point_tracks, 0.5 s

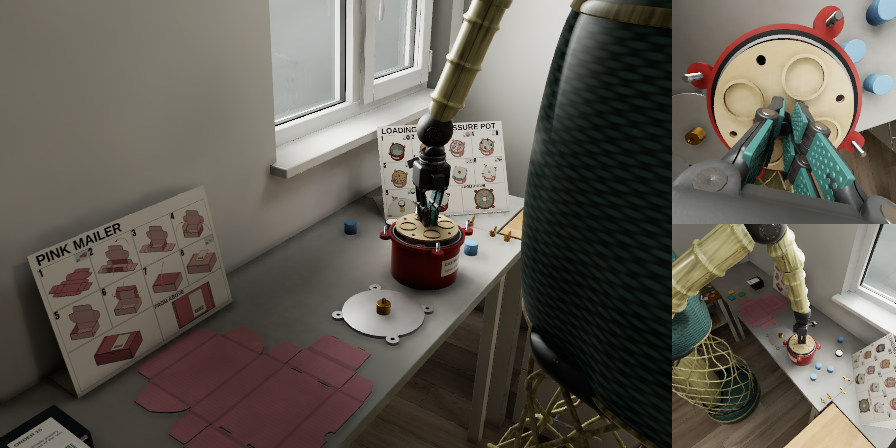R 234 -19 1508, -1 90 45, 97 -11 23, 11. Base. Camera 810, 0 -90 -44
0: (430.3, 171.9, 1.455)
1: (421.0, 216.4, 1.505)
2: (432.3, 215.1, 1.512)
base: (0.000, 0.000, 0.000)

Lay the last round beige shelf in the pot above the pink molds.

0: (429.2, 186.8, 1.473)
1: (420.7, 230.1, 1.524)
2: (430.4, 229.0, 1.530)
